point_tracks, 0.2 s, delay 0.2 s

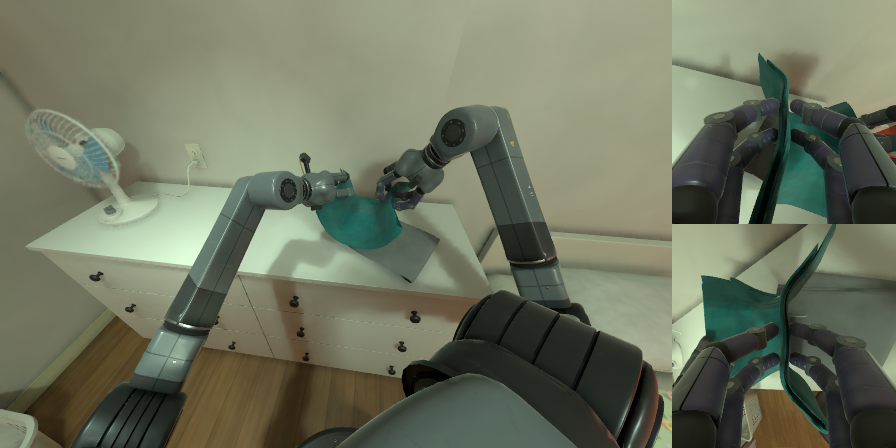R 159 -82 652, -31 35 89, 82 57 6, 12, tips 22 -15 175, 22 17 175, -22 16 175, -22 -16 175. L 12 -107 686, 52 -15 84, 83 -16 -53, 12, tips 22 16 175, 22 -15 176, -22 -15 176, -22 16 175. Camera 557, 0 -78 -63
0: (415.4, 172.0, 0.545)
1: (385.2, 191.6, 0.651)
2: (394.1, 198.0, 0.652)
3: (0.022, -0.015, 0.175)
4: (0.022, 0.017, 0.175)
5: (-0.022, 0.016, 0.175)
6: (-0.022, -0.016, 0.175)
10: (315.9, 188.6, 0.585)
11: (343.4, 186.6, 0.678)
12: (334.6, 189.2, 0.695)
13: (0.022, 0.016, 0.175)
14: (0.022, -0.015, 0.176)
15: (-0.022, -0.015, 0.176)
16: (-0.022, 0.016, 0.175)

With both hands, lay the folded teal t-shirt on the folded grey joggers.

0: (448.2, 184.0, 0.549)
1: (416.1, 202.7, 0.657)
2: (421.6, 206.8, 0.657)
3: (0.022, 0.005, 0.167)
4: (0.022, -0.012, 0.162)
5: (-0.022, -0.013, 0.162)
6: (-0.022, 0.013, 0.162)
10: (347.1, 196.1, 0.604)
11: (370.3, 194.4, 0.696)
12: (364.7, 195.6, 0.707)
13: (0.022, -0.003, 0.166)
14: (0.022, 0.015, 0.161)
15: (-0.022, 0.015, 0.160)
16: (-0.022, -0.014, 0.161)
